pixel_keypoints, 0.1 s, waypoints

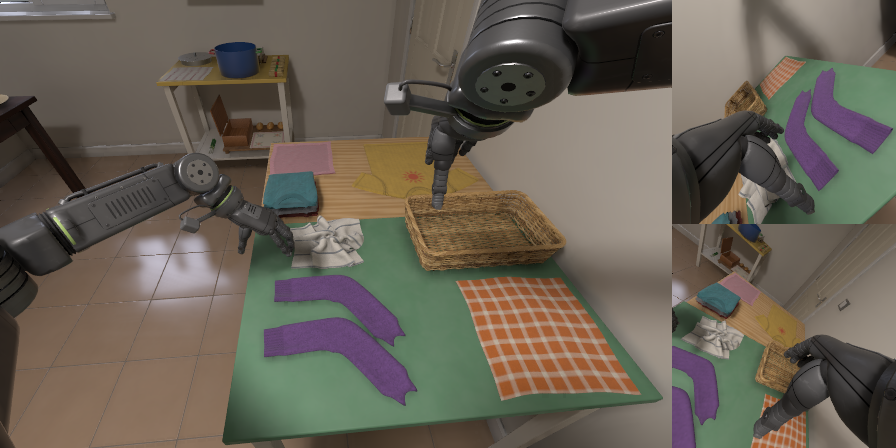R 130 -61 396, 0 73 68, 18 -67 72, 81, tips 13 -10 103, 18 89 104, 3 90 105, -11 90 102, -24 88 86. L -148 55 628, 1 73 68, -100 -1 3, 81, tips 13 10 103, 18 -89 104, 3 -89 105, -11 -90 102, -24 -88 86. Base. Head 10 43. Camera 1429, 0 -73 -68

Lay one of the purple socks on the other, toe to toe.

R622286498599465499596400499 L417471500405537500453538500 B515478523
